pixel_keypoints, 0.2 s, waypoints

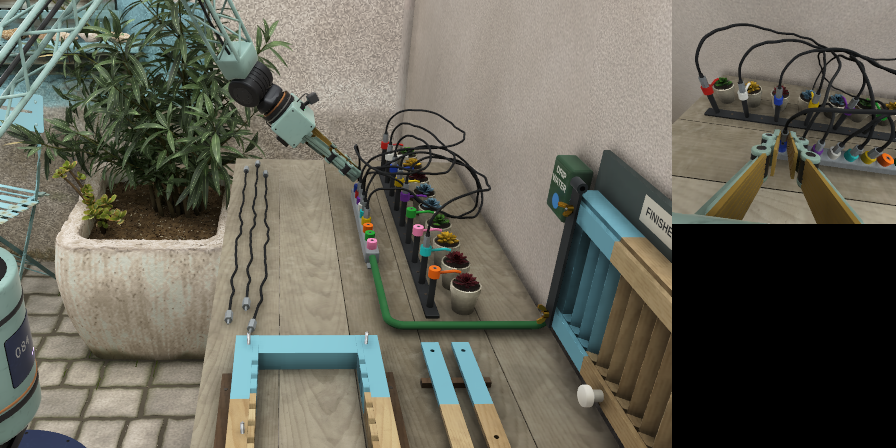R 39 -139 1749, 72 59 36, 7 45 -89, 14. Base. Camera 756, 5 -89 -45

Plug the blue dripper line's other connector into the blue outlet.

R480378502513419498515423505 B500500500
